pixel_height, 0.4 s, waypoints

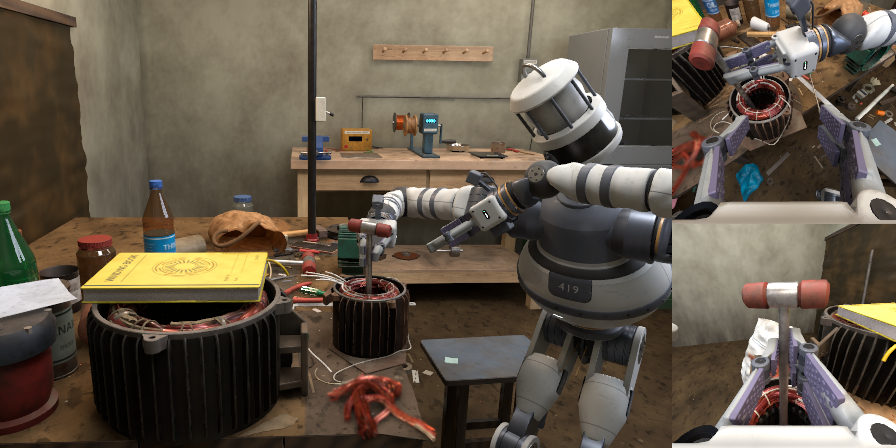R 72 321 1051, -18 9 -98, -98 0 18, 11. L 219 296 1066, -67 62 41, 52 0 85, 84. Camera 532, 0 24 97, 100 -1 0

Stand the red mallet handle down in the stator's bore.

R369255207501500499528 L442240236500500499500
